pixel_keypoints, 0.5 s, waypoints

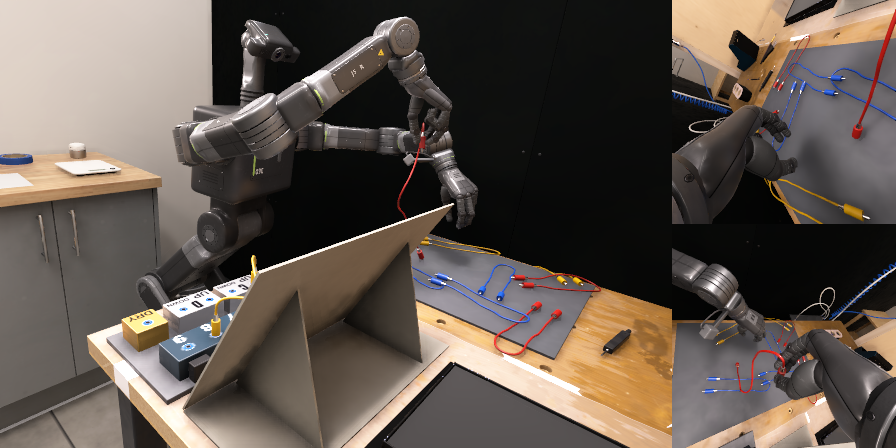R 193 -190 901, -11 88 47, 98 2 19, 6, tips 15 35 124, 23 55 125, 6 57 125, -10 43 55, -22 42 51. L 325 -11 1102, 10 92 39, -41 -32 86, 34, tips 15 -22 125, 24 -72 126, 6 -71 126, -10 -40 66, -21 -39 60. Base. Camera 1292, 8 -95 -32

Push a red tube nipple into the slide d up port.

R597288500581371501589372500t500511497i499496499m499492496r500500500l500500500 L598447474590503481602513491t500499500i500500500m500500500r500500499l500500500 B500500500
